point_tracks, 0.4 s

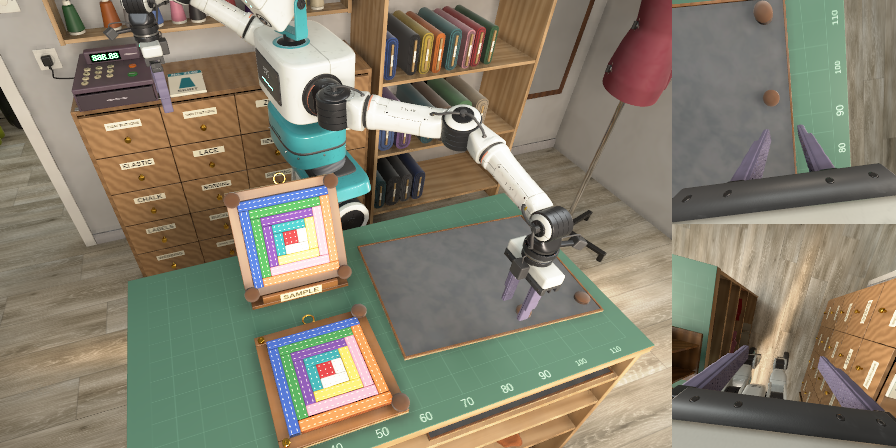R -491 -362 1279, 0 74 67, -42 -61 67, 128. L 422 191 1052, 0 74 68, 32 64 -70, 50. Base. Camera 939, 0 -74 -68
0: (151.5, 54.8, 1.198)
1: (167.4, 107.8, 1.229)
2: (159.2, 86.0, 1.328)
10: (529.4, 270.0, 0.970)
11: (523.5, 315.7, 1.027)
12: (505.7, 292.9, 1.076)
base: (0.000, 0.000, 0.000)

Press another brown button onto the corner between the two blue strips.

0: (151.5, 54.8, 1.198)
1: (167.4, 107.8, 1.229)
2: (159.3, 86.0, 1.329)
10: (544.1, 264.7, 1.017)
11: (537.9, 308.5, 1.074)
12: (520.2, 287.0, 1.123)
